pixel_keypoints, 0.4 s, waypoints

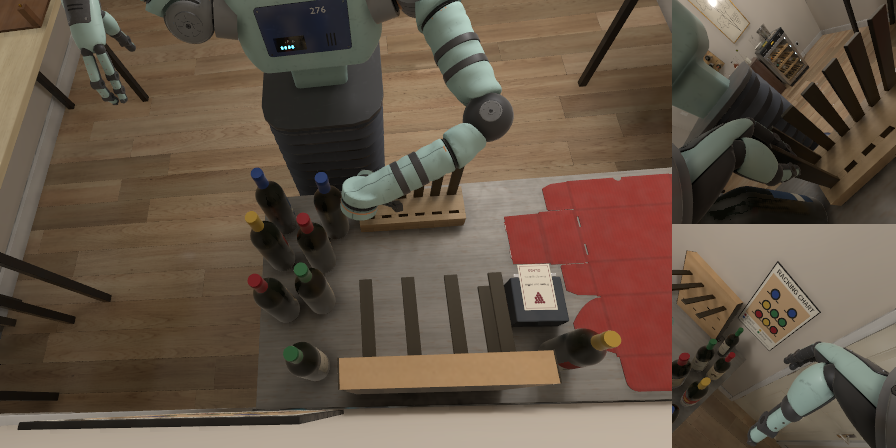R -318 -231 636, 12 39 91, 2 92 -39, 81, tips 13 -10 103, 18 89 104, 3 90 105. L 81 -73 1052, 12 39 91, 1 92 -40, 5, tips 13 -30 105, 18 -47 106, 3 -48 105. Base. Camera 1140, -12 -39 -91

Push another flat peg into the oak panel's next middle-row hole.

R234167500295233500283310500 L539413469542467462541459462t500493498i499505498m500502499 B500500500
